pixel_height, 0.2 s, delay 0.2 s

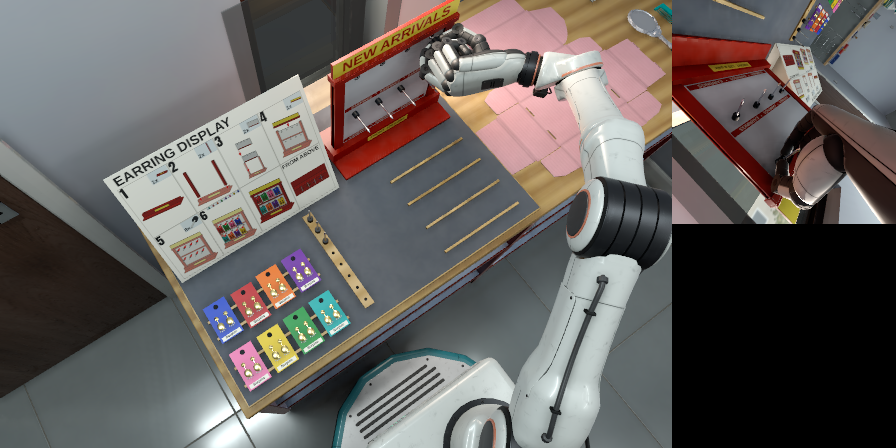R 199 816 722, -57 2 82, -80 25 -55, 0, tips 25 49 154, 26 77 157, 10 64 89, -14 61 79, -31 60 72. Base. Camera 1096, 0 93 36, 100 0 0

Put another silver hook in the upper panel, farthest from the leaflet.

R427033281500503500500t503521489i504481489m500500500r500500500l501500500 B500500500
